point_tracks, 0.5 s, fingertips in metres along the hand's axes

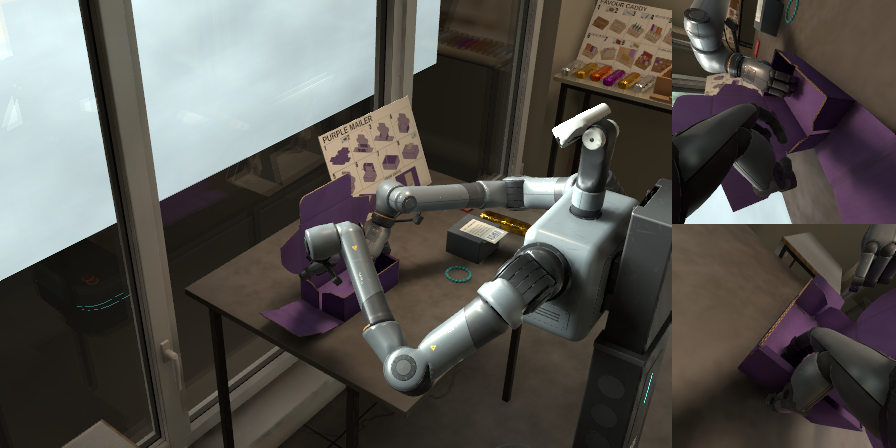R 109 132 2147, 6 78 62, -63 51 -58, 51, tips 17 13 124, 26 79 124, 6 81 125, -16 81 121. L -62 126 1962, -53 55 65, -58 32 -74, 11, tips 18 -27 107, 25 -64 109, 6 -44 71, -13 -40 64. Camera 1263, 0 -85 -53
0: (373.5, 237.5, 2.072)
1: (382.4, 264.3, 2.167)
2: (366.9, 278.4, 2.126)
3 thumb: (0.017, 0.013, 0.124)
4 index: (0.026, 0.079, 0.124)
5 middle: (0.006, 0.081, 0.125)
6 ring: (-0.016, 0.081, 0.121)
10: (335.3, 247.9, 1.884)
11: (306.3, 275.5, 1.950)
12: (313.8, 271.0, 1.973)
13 thumb: (0.018, -0.027, 0.107)
14 index: (0.025, -0.064, 0.109)
15 middle: (0.006, -0.044, 0.071)
16 ring: (-0.013, -0.040, 0.064)

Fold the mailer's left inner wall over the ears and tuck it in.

0: (371.7, 244.9, 2.083)
1: (382.1, 269.5, 2.181)
2: (366.0, 285.1, 2.140)
3 thumb: (0.017, 0.016, 0.124)
4 index: (0.027, 0.092, 0.125)
5 middle: (0.006, 0.081, 0.124)
6 ring: (-0.015, 0.081, 0.121)
10: (296.0, 251.9, 1.785)
11: (287.9, 289.5, 1.860)
12: (292.5, 281.1, 1.880)
13 thumb: (0.018, -0.028, 0.108)
14 index: (0.026, -0.064, 0.109)
15 middle: (0.006, -0.044, 0.074)
16 ring: (-0.013, -0.040, 0.066)
